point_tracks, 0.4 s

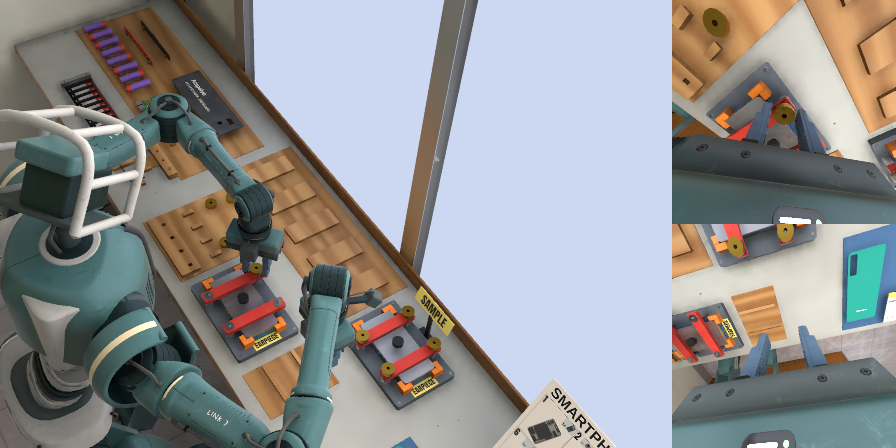R -21 232 1597, -5 64 76, 54 66 -52, 40. L -170 93 1862, -5 64 76, 96 25 -15, 34. Base. Camera 1545, 5 -64 -77
0: (326.4, 313.2, 1.505)
1: (315.0, 338.2, 1.612)
2: (332.6, 362.7, 1.581)
10: (254.0, 230.8, 1.770)
11: (267.2, 270.1, 1.858)
12: (243.1, 263.4, 1.866)
base: (0.000, 0.000, 0.000)

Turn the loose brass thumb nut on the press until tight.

0: (326.4, 313.0, 1.505)
1: (315.0, 338.1, 1.612)
2: (332.6, 362.6, 1.581)
10: (254.0, 231.0, 1.770)
11: (265.2, 264.3, 1.867)
12: (245.1, 269.3, 1.856)
